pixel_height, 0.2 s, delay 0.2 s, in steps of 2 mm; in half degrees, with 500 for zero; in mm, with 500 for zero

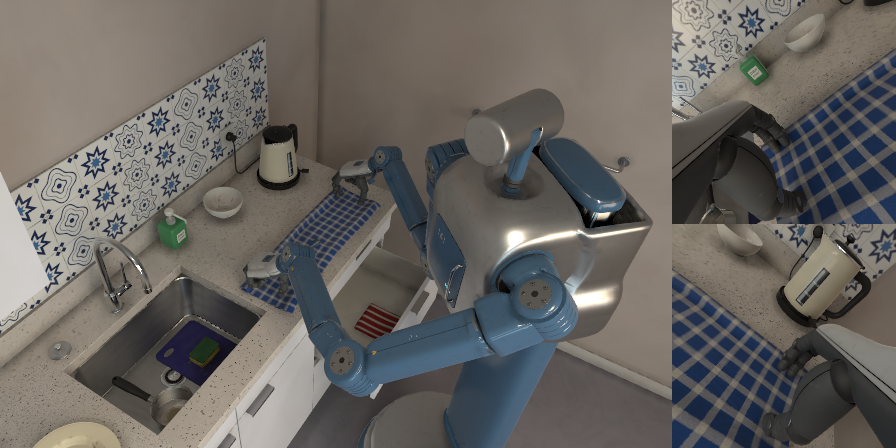R 123 1479 1744, -2 100 2, -86 -3 50, 74, tips 22 20 176, 34 115 178, 9 115 178, -14 57 94, -30 55 85. L -159 1478 1264, -2 100 3, 86 4 -51, 76, tips 21 -18 177, 34 -115 178, 9 -116 178, -14 -57 94, -30 -55 85. Camera 2432, 3 68 73, 100 -5 0

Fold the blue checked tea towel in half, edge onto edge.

R349196475500500500504t500496500i500500500m500500500r500500499l501500500 L268286475500500500503t500502500i500501500m500501500l500500500
